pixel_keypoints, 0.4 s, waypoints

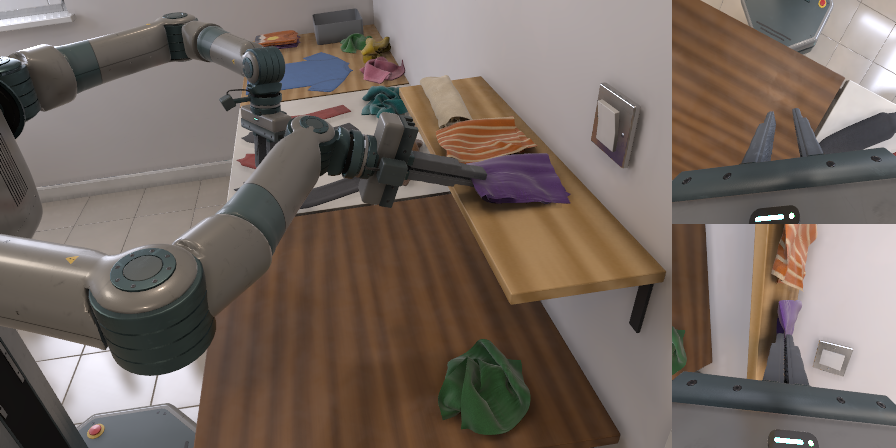R 210 -72 824, 97 14 21, 24 -82 -52, 2. L -152 -92 1225, -2 89 46, -65 -37 67, 30. Base. Camera 1528, -11 -82 -56

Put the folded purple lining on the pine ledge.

R559418507630444506635429509 B500500500
